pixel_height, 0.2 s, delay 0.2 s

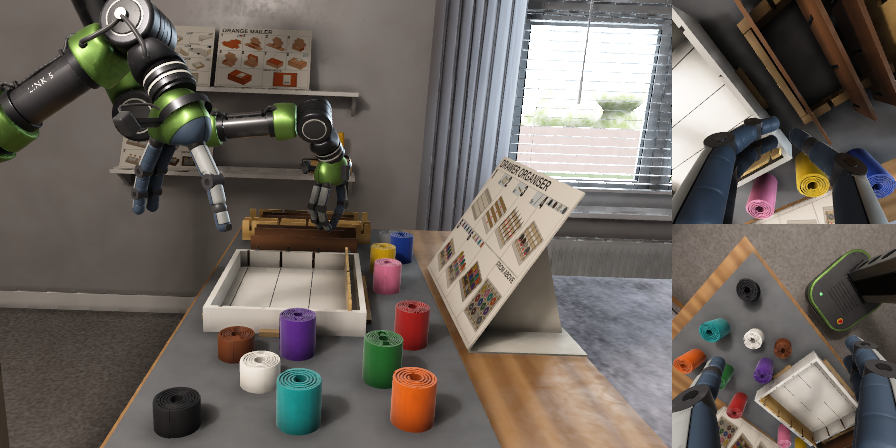R -193 172 738, 0 100 0, -82 0 57, 126, tips 0 -75 146, 12 74 147, -12 74 147. L -5 307 1245, -4 100 -3, 64 5 77, 10, tips 0 14 146, 12 -14 147, -12 -13 147. Base. Camera 415, 1 24 97, 100 -4 0

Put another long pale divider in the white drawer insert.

Ri500500500m500500500 L321214107501461499499t500500500i500500499m500500500 B500500500
